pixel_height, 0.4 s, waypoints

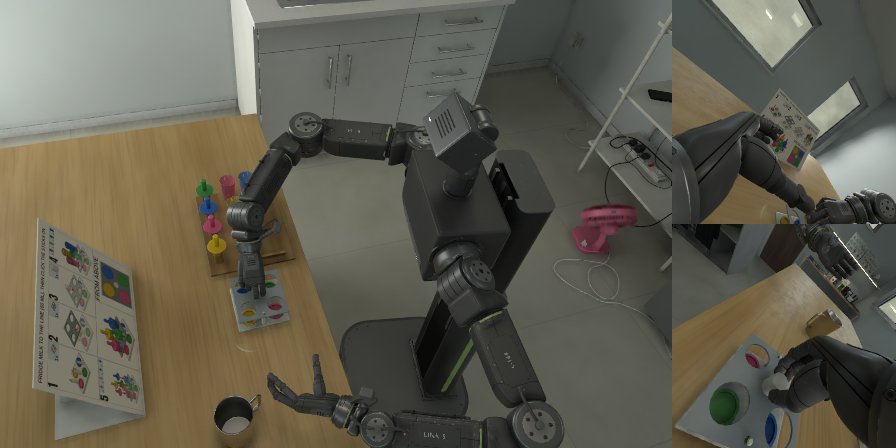R -107 1179 744, 0 100 -1, 21 -1 -98, 17, tips 12 24 104, 20 53 105, 5 53 105, -9 36 47, -18 35 42. L -5 1031 465, -46 0 89, 89 0 46, 81, tips 13 10 103, 18 -89 104, 3 -90 105, -11 -90 102, -24 -88 86. Base. Camera 1260, 6 77 63, 100 -8 0

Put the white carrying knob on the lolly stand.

R257288079500500500485t501511497i499493498m500496498r500500500l501500500 L293367230 B500500500
